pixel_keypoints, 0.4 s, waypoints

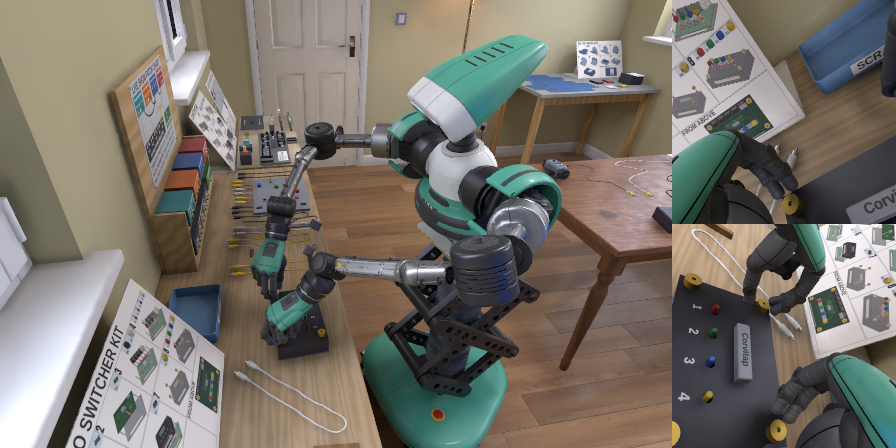R -159 175 1088, 0 85 53, -29 51 -81, 25, tips 15 27 124, 24 67 125, 6 67 126, -10 40 64, -21 40 57. L -120 261 954, -2 84 54, 95 -16 28, 24, tips 16 -28 124, 23 -66 126, 6 -67 125, -10 -39 63, -21 -40 58. Base. Camera 805, 1 -84 -54

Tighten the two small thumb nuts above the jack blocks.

R436536494440584492438598497t500500500i500499501m500499500r500500502l500500502 L444601492454654496441665490t499500500i500500500m500500500r500500502l500500502 B500500500
